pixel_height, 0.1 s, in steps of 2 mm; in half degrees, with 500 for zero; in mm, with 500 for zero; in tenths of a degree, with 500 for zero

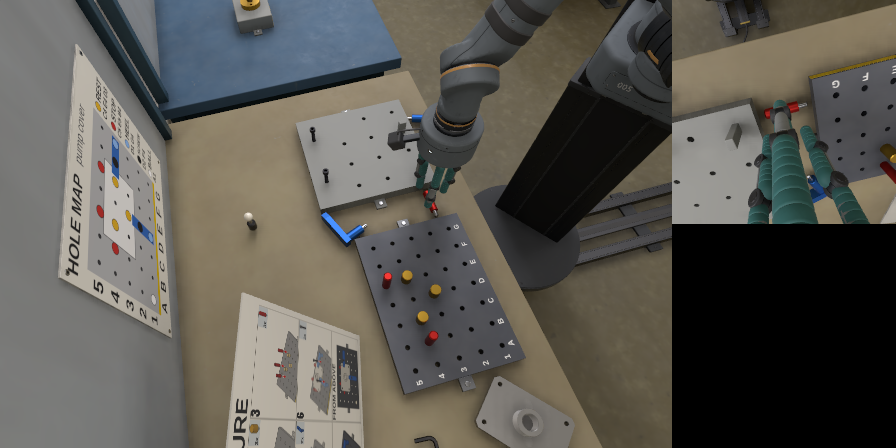R 166 692 445, -1 100 -1, 70 0 -71, 41. Base. Camera 1606, -4 88 47, 100 4 0

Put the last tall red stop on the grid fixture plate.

R430191455500499500500 B500500500
